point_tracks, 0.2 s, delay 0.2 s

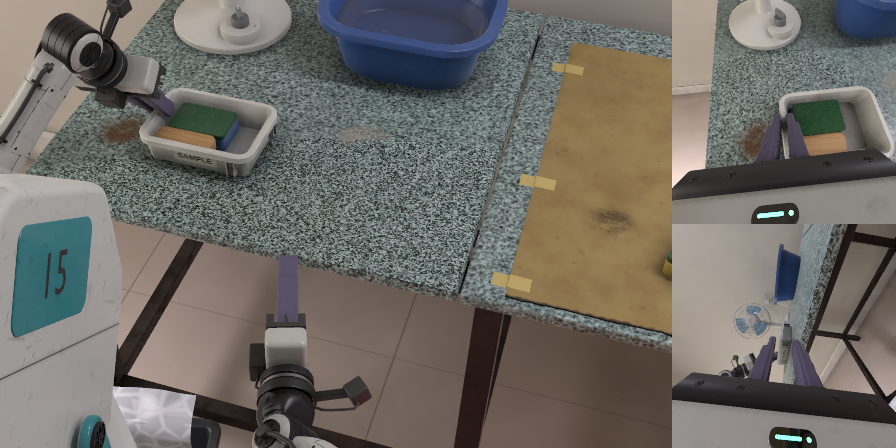R -62 67 1297, -2 -70 71, -1 71 70, 31. L -272 -181 1542, 27 21 94, 94 14 -31, 12. Camera 1004, 0 -71 -70
0: (286.4, 347.7, 1.212)
1: (286.9, 261.3, 1.279)
2: (287.9, 287.5, 1.315)
10: (122.1, 78.6, 1.429)
11: (168.1, 106.6, 1.537)
12: (149.7, 104.4, 1.546)

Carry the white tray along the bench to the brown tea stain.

0: (286.3, 347.7, 1.212)
1: (286.8, 261.3, 1.279)
2: (287.9, 287.5, 1.315)
10: (121.6, 77.9, 1.430)
11: (171.6, 106.7, 1.535)
12: (144.5, 103.5, 1.549)
